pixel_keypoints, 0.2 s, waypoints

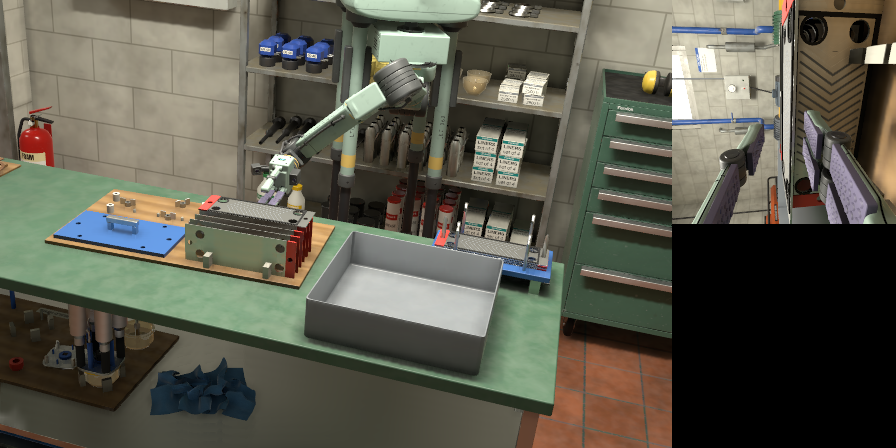R -168 -68 1933, -24 49 -84, -5 86 51, 36. Base. Camera 870, 7 -91 -42

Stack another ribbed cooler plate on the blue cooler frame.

R446403493430423490432468509 B500500500
